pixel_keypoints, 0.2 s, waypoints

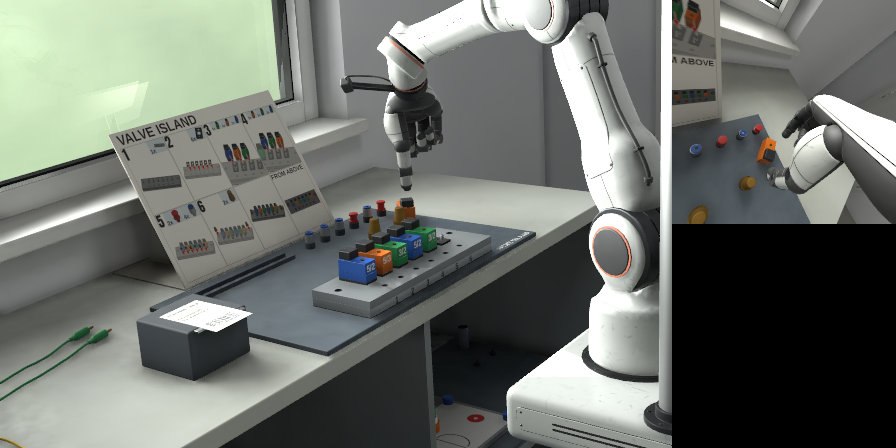R 135 -96 2167, 10 96 28, 5 -28 96, 43, tips 22 22 176, 22 111 178, 9 62 105, -14 57 94, -30 56 85. Base. Camera 656, -8 -95 -29

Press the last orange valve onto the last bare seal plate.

R564338508570435508565421510t500500500i500500500m500500500r500500500l500500500 B500499500
